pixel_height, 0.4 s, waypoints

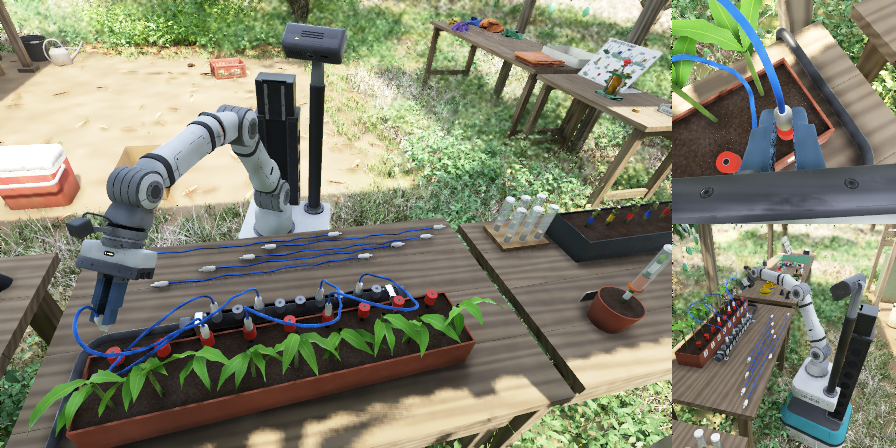R -361 518 349, -16 71 -69, -98 -1 21, 13. Base. Camera 726, 4 64 77, 100 -6 0

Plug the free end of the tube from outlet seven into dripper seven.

R105329177500500500487 B501500501
